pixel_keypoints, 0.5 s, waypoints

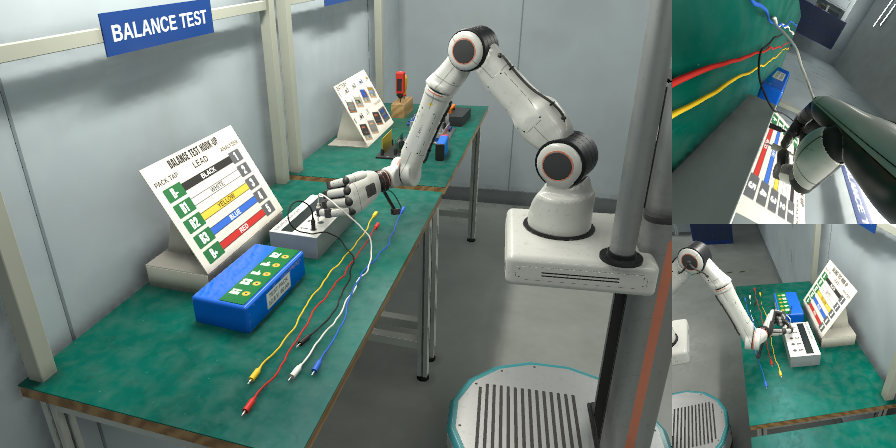R -57 -44 1646, -95 18 25, -18 34 -92, 0, tips 25 53 155, 26 78 157, 9 64 89, -14 61 80, -32 60 72. Base. Camera 756, -5 -91 -42

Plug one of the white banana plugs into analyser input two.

R519470503480480503479483503t501508497i501492496m500500500r500500500l501500500
